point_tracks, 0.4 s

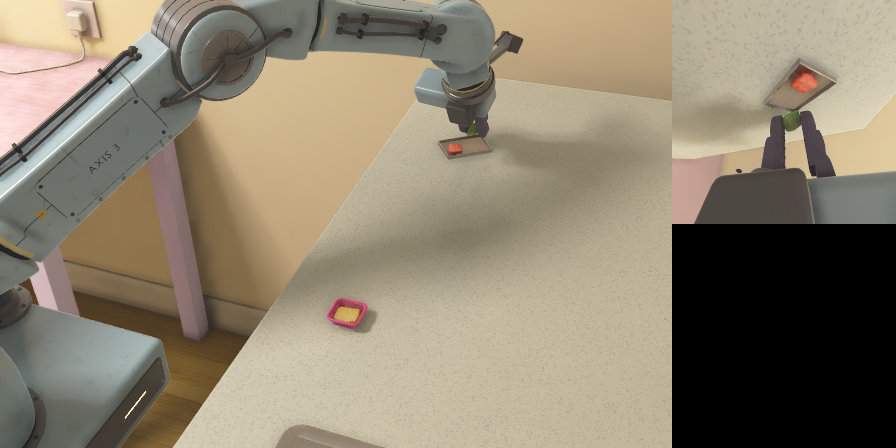R 202 -137 1193, 28 50 82, -84 -28 46, 17. Base. Camera 634, -5 -81 -59
0: (464.9, 70.7, 1.094)
1: (490.1, 129.0, 1.184)
2: (465.9, 122.9, 1.201)
base: (0.000, 0.000, 0.000)

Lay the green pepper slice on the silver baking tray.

0: (464.3, 74.8, 1.097)
1: (489.4, 132.6, 1.187)
2: (465.5, 126.6, 1.204)
